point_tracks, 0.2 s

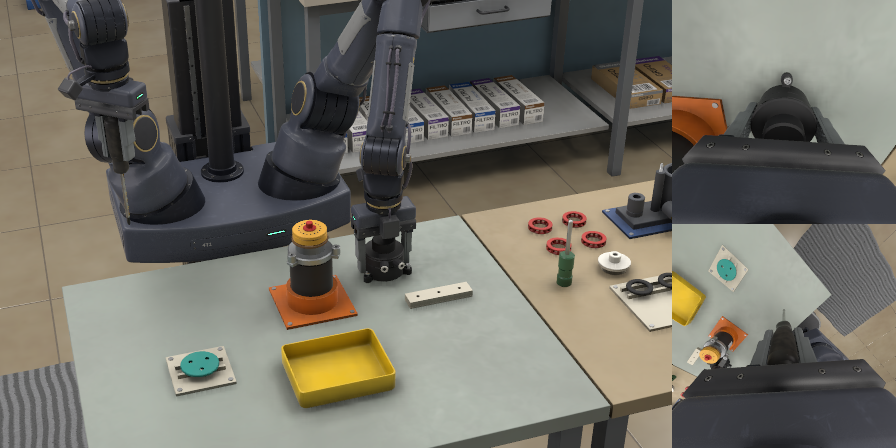R -356 -121 1790, 2 86 52, -91 -20 37, 29. L 89 69 2048, 2 85 52, 96 -17 23, 75. Base. Camera 1146, -2 -85 -52
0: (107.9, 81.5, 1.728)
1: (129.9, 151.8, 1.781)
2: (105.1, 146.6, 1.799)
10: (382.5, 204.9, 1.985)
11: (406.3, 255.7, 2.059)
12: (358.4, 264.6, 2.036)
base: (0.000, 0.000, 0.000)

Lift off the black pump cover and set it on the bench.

0: (107.9, 81.4, 1.728)
1: (127.3, 151.2, 1.783)
2: (107.6, 147.1, 1.797)
10: (382.7, 204.9, 1.984)
11: (411.8, 254.8, 2.060)
12: (353.2, 265.6, 2.033)
